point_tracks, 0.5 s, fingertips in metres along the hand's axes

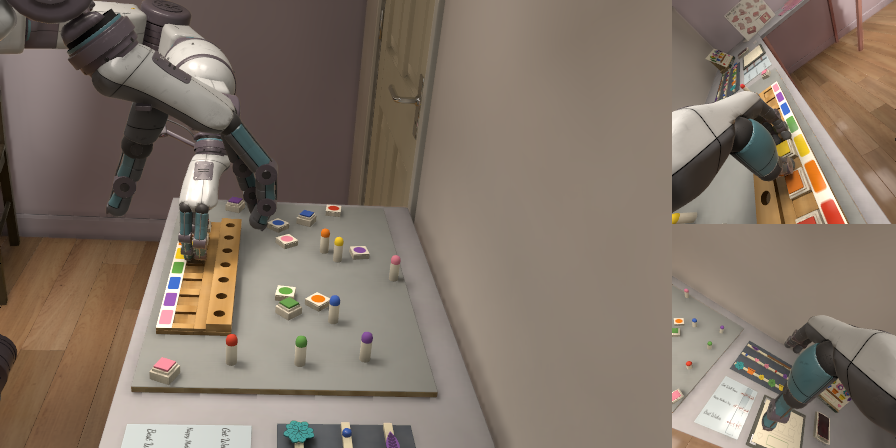R -152 -21 774, -8 89 44, 99 4 10, 119, tips 21 -14 152, 30 130 154, 6 130 155. L -262 39 1412, -7 90 44, -6 -44 89, 32, tips 20 -32 153, 34 -84 155, 9 -84 155. Base. Camera 722, 8 -89 -44
0: (186.9, 89.1, 0.722)
1: (119.3, 199.6, 0.767)
2: (255.8, 204.8, 0.781)
3 thumb: (0.021, -0.014, 0.152)
4 index: (0.030, 0.130, 0.154)
5 middle: (0.006, 0.130, 0.155)
10: (195.4, 185.1, 1.359)
11: (197.3, 237.3, 1.435)
12: (194.4, 250.1, 1.389)
13 thumb: (0.020, -0.032, 0.153)
14 index: (0.034, -0.084, 0.155)
15 middle: (0.009, -0.084, 0.155)
base: (0.000, 0.000, 0.000)

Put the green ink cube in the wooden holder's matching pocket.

0: (187.0, 89.0, 0.722)
1: (119.4, 199.5, 0.768)
2: (255.9, 204.7, 0.781)
10: (197.1, 178.9, 1.349)
11: (198.8, 230.8, 1.428)
12: (196.1, 245.7, 1.375)
13 thumb: (0.021, -0.028, 0.153)
14 index: (0.034, -0.089, 0.155)
15 middle: (0.009, -0.087, 0.155)
